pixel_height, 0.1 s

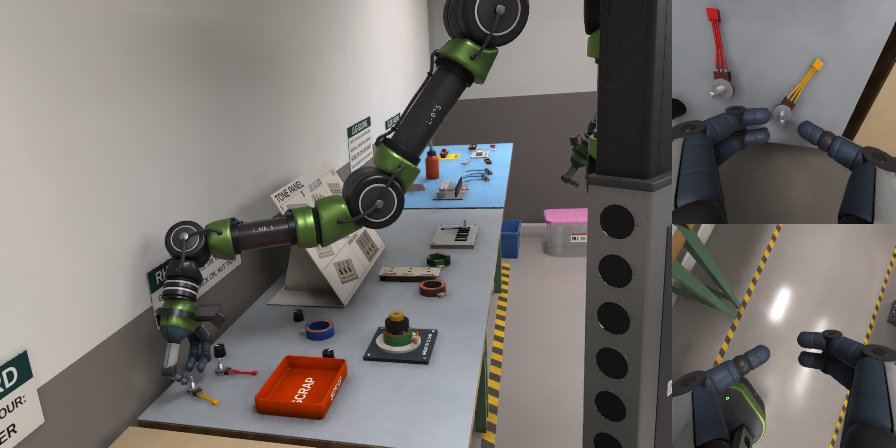R 710 461 1819, 12 87 48, 96 -23 17, 27, tips 0 -23 130, 12 21 131, -12 21 131. L -310 540 977, 0 100 0, -23 0 -97, 27, tips 0 23 130, 12 -21 130, -12 -21 130. Base. Camera 572, -2 28 96, 100 9 0

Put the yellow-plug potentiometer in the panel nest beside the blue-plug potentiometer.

R582183111500500500501t500500500i500500500m500500500 L192386011500502500499t500500499i500500500m500500500 B500500500
